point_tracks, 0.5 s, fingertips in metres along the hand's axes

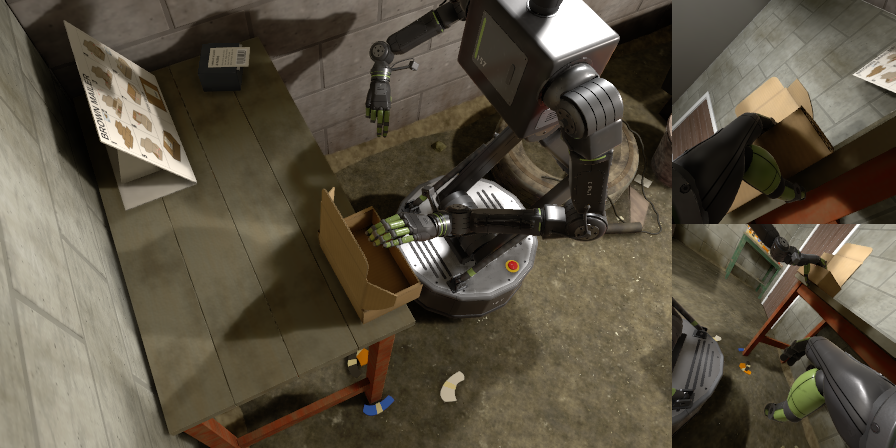R 147 -311 1744, -1 78 63, -8 63 -77, 70, tips 15 4 124, 24 89 125, 6 89 126, -10 40 66, -21 39 59. L 99 39 1312, -86 51 11, 32 34 88, 86, tips 15 4 124, 21 -97 126, 4 -97 125, -13 -97 121, -27 -97 106. Base. Camera 1995, -2 -49 -87
0: (383.8, 90.3, 1.668)
1: (381.4, 118.5, 1.778)
2: (381.0, 132.4, 1.709)
3 thumb: (0.015, 0.004, 0.124)
4 index: (0.024, 0.089, 0.125)
5 middle: (0.006, 0.089, 0.126)
6 ring: (-0.010, 0.040, 0.066)
7 little: (-0.021, 0.039, 0.059)
10: (420.2, 214.0, 1.298)
11: (381.8, 246.2, 1.359)
12: (370.6, 232.2, 1.265)
13 thumb: (0.015, 0.004, 0.124)
14 index: (0.021, -0.097, 0.126)
15 middle: (0.004, -0.097, 0.125)
16 ring: (-0.013, -0.097, 0.121)
17 little: (-0.027, -0.097, 0.106)
base: (0.000, 0.000, 0.000)

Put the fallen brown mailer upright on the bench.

0: (383.8, 90.3, 1.668)
1: (381.4, 118.6, 1.778)
2: (381.0, 132.4, 1.709)
3 thumb: (0.015, 0.005, 0.125)
5 middle: (0.006, 0.089, 0.125)
6 ring: (-0.010, 0.040, 0.065)
10: (422.6, 211.4, 1.293)
11: (384.0, 243.8, 1.353)
12: (372.8, 229.6, 1.259)
14 index: (0.021, -0.098, 0.125)
15 middle: (0.004, -0.096, 0.125)
17 little: (-0.027, -0.099, 0.106)
